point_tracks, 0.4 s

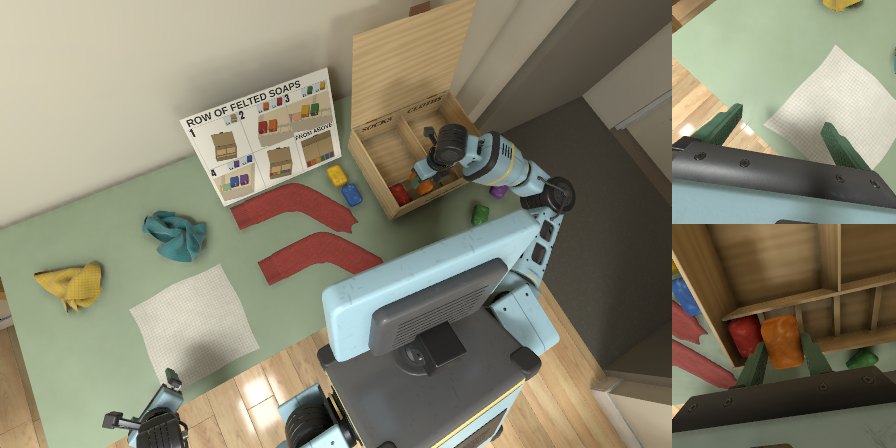R 259 -130 1026, -10 31 95, 88 -43 23, 46. L -428 405 807, -52 0 85, 51 -81 31, 110. Base. Camera 1868, 10 -30 -95
0: (436.8, 160.1, 0.913)
1: (412.6, 184.0, 1.019)
2: (430.7, 175.2, 1.034)
10: (156.3, 421.1, 0.705)
11: (170.5, 369.9, 0.827)
12: (133.4, 423.1, 0.787)
base: (0.000, 0.000, 0.000)

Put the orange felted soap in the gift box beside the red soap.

0: (435.9, 160.3, 0.916)
1: (412.2, 183.8, 1.022)
2: (429.6, 175.4, 1.037)
10: (156.4, 421.2, 0.705)
11: (170.6, 370.0, 0.827)
12: (133.5, 423.3, 0.787)
